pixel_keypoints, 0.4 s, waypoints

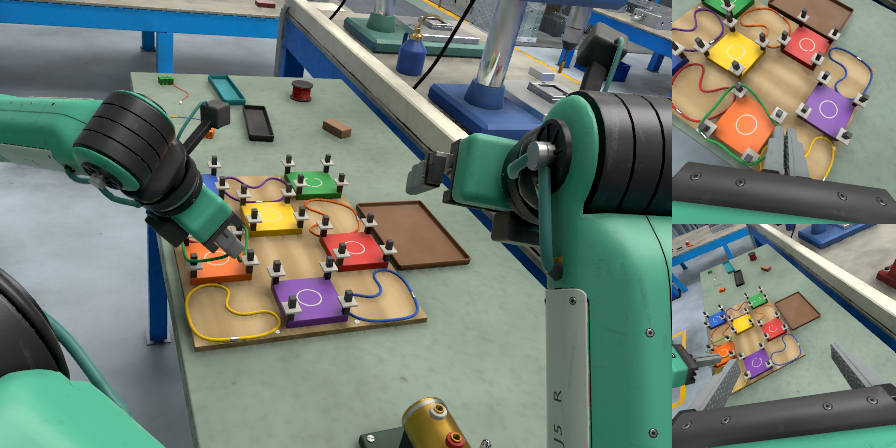R 129 -26 528, -12 4 99, 98 17 11, 110. L -128 25 722, 32 49 81, 69 47 -56, 3. Camera 488, 15 -84 -52

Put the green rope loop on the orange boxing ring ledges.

R705431500 L375447515420518529406508523
